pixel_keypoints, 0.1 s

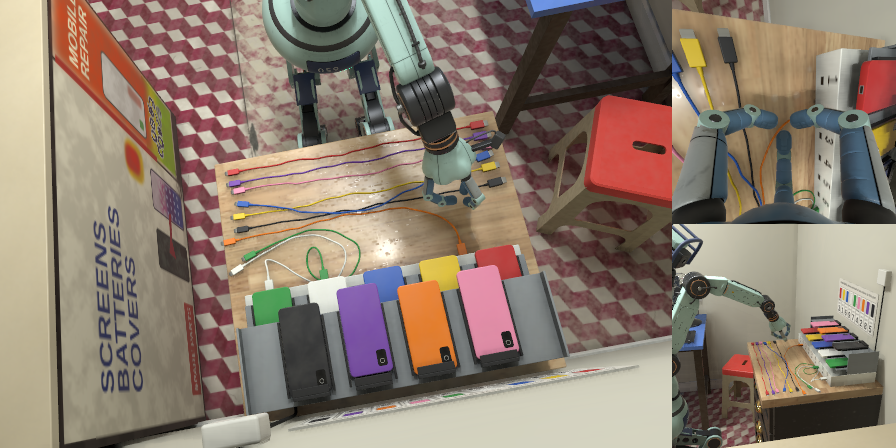R 239 -46 1030, 39 62 68, -41 78 -47, 16, tips 0 -16 132, 14 8 133, -14 8 133. Base. Camera 1054, -7 -28 -96

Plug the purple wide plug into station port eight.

R608387504627436508624463505t500500500i500501500m499500500 B500500500
